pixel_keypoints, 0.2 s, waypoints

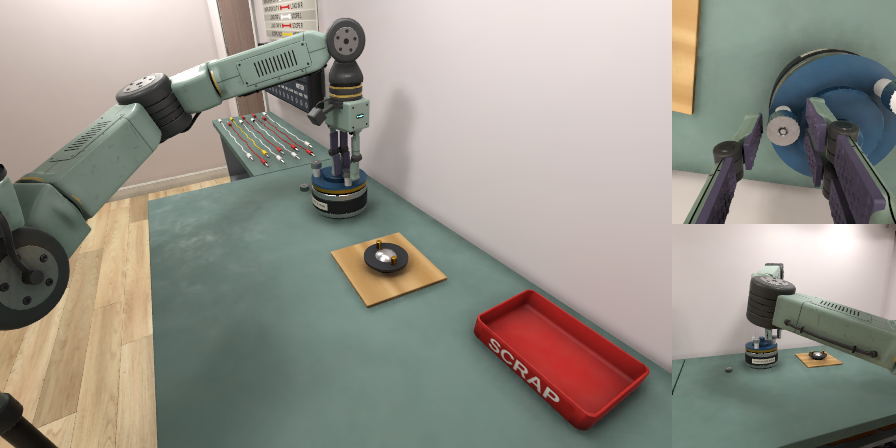R 25 -121 708, 4 84 54, -60 -41 69, 35. Base. Camera 403, -4 -84 -54

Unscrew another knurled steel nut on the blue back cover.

R509333500515419511506413489 B500500500
